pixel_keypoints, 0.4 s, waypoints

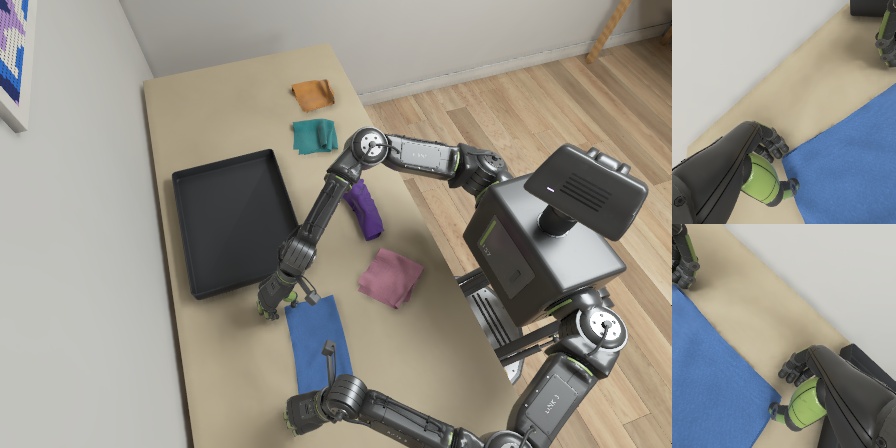R -137 224 1069, 16 50 85, -88 46 -10, 37, tips 15 21 124, 21 73 125, 4 73 125, -12 74 122, -28 76 109. L -60 424 948, 12 44 89, 97 -24 -1, 39, tips 15 -21 124, 21 -77 125, 4 -74 126, -13 -73 122, -28 -75 109. Base. Camera 1835, 0 -52 -85

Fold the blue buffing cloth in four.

R432591463456610467433627464t500498500i500502500m500502500r500502500l500502500 L462761456486760463457771460t500503500i500502500m500499500r500498500l500498500 B500500500
